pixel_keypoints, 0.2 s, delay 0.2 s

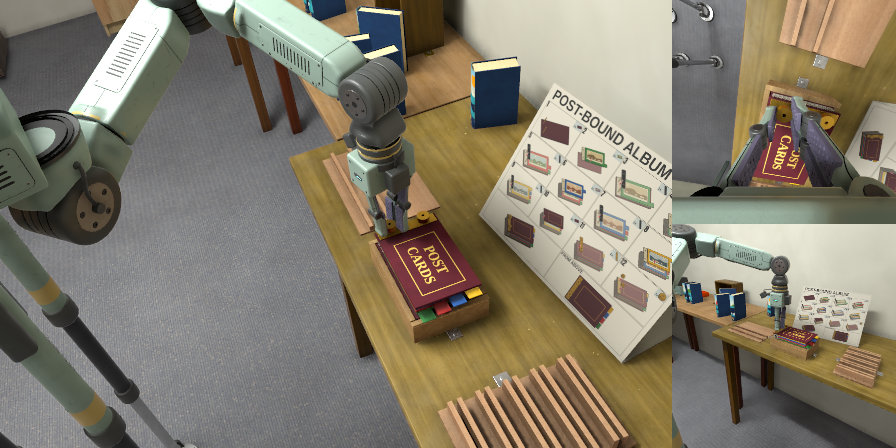R 84 -5 992, 15 69 71, 83 -48 29, 18. Camera 817, -15 -69 -71

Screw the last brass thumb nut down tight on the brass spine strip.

R545413504547502507557493501
